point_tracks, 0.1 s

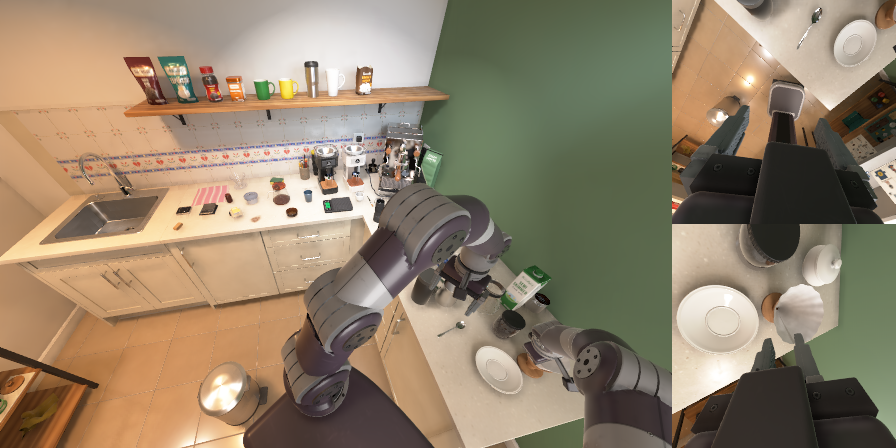R 644 412 698, 48 59 64, 86 -46 -22, 30. L 318 201 619, 0 74 67, 67 50 -55, 94. Base. Head 48 42. Camera 944, 0 -74 -67
0: (546.6, 345.9, 0.621)
1: (533.4, 357.8, 0.704)
2: (550.3, 352.5, 0.693)
10: (467.2, 269.5, 0.539)
11: (470.8, 310.5, 0.587)
12: (431.3, 282.5, 0.650)
base: (0.000, 0.000, 0.000)
head: (0.837, 0.732)

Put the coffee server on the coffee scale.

0: (547.0, 346.1, 0.620)
1: (533.7, 358.0, 0.702)
2: (550.6, 352.7, 0.692)
10: (467.2, 269.5, 0.539)
11: (470.8, 310.4, 0.587)
12: (431.3, 282.5, 0.650)
